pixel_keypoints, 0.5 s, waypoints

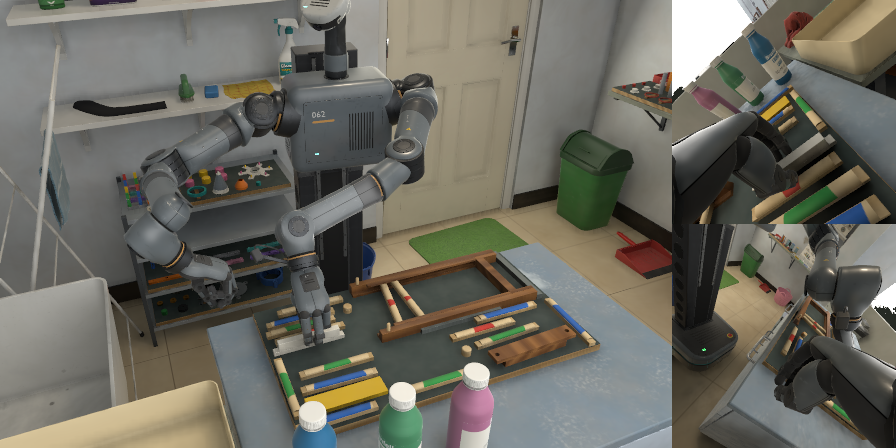R -257 162 1222, 1 86 52, 93 -20 31, 0, tips 17 40 122, 24 55 124, 6 56 123, -13 40 64. L -58 228 1205, 3 86 51, -35 -47 81, 22, tips 17 -27 124, 25 -66 125, 6 -66 124, -13 -40 67. Base. Camera 1748, -2 -86 -52

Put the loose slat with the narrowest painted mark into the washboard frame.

R372542500374614499385610501t500497502i500502501m500501501r500500502 L470592498472656491475665506t500492500i500510500m500510500r500500499 B500500500
